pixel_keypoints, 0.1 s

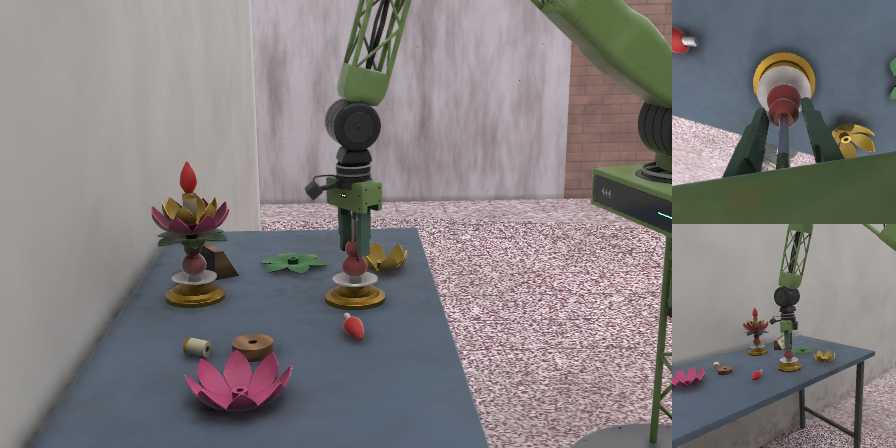R 35 53 1637, 2 97 25, -60 -19 78, 42. Base. Camera 1333, -2 -97 -26

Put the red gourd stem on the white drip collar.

R517447500529547499507535501 B500500500
